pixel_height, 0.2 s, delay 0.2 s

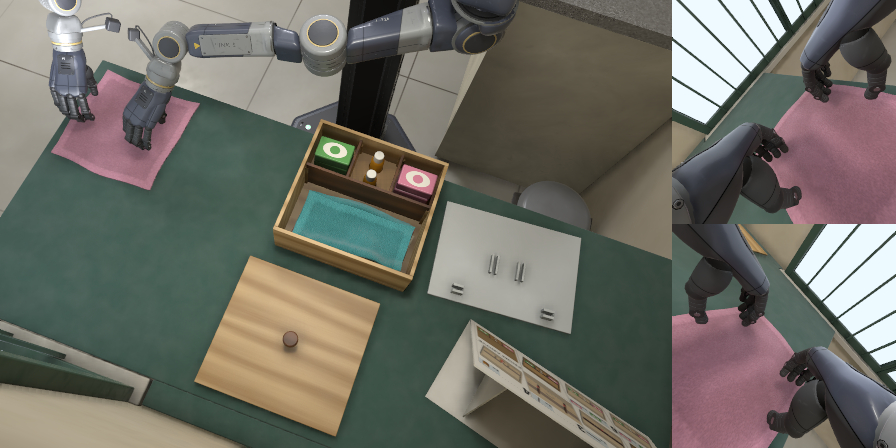R -494 1081 698, -1 100 -1, -4 -1 -100, 52, tips 15 13 124, 21 80 125, 4 80 125, -13 80 122, -28 83 110. L -355 1083 638, -1 100 -2, 67 2 74, 51, tips 15 -13 124, 21 -80 125, 4 -80 125, -13 -81 121, -27 -83 109. Base. Camera 1130, 6 93 36, 100 -7 0

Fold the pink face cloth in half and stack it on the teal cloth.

R092109030500500500501t500501500i500499500m500500500r500500500l500499500 L151133030500500500501t500500500i500500500m500500500r500501500 B500500500
